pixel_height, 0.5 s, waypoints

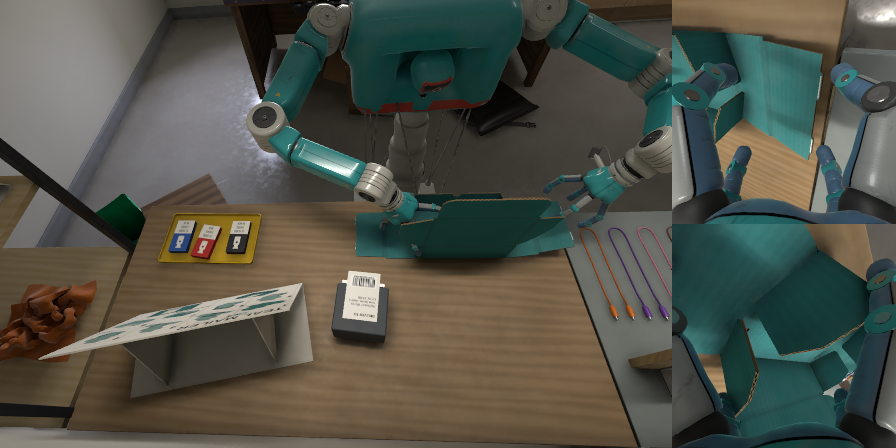R 158 759 458, 55 84 1, 84 -55 -5, 126, tips 0 -93 108, 81 0 119, 0 84 116, -90 0 114. L 516 715 462, -42 91 1, 67 30 68, 99, tips 0 56 123, 56 0 123, 0 -56 123, -56 0 124. Base. Camera 810, -6 85 52, 100 7 0

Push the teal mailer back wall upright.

R416223041503498497500t500504503i497500501m500500500r505500503 L558220041500500502501t500501500i501500500m500499500r499500500
